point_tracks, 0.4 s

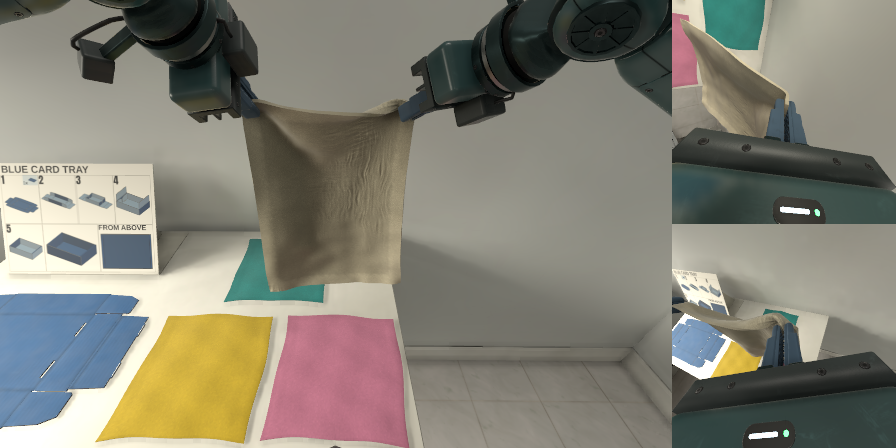R 99 -148 380, -40 1 92, 88 -27 39, 4. L -112 -153 375, 13 10 99, -7 -99 11, 3. Base. Head 0 35. Camera 1364, 0 -81 -58
0: (493.4, 62.3, 0.270)
1: (403.8, 110.7, 0.376)
2: (417.9, 108.5, 0.385)
10: (190.1, 36.0, 0.257)
11: (247.6, 95.6, 0.376)
12: (248.3, 112.7, 0.374)
base: (0.000, 0.000, 0.000)
head: (-0.001, 0.619)

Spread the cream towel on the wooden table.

0: (493.4, 62.0, 0.270)
1: (404.7, 110.4, 0.376)
2: (416.7, 108.5, 0.384)
10: (190.1, 36.0, 0.256)
11: (247.6, 95.0, 0.376)
12: (248.4, 113.2, 0.374)
base: (0.000, 0.002, 0.004)
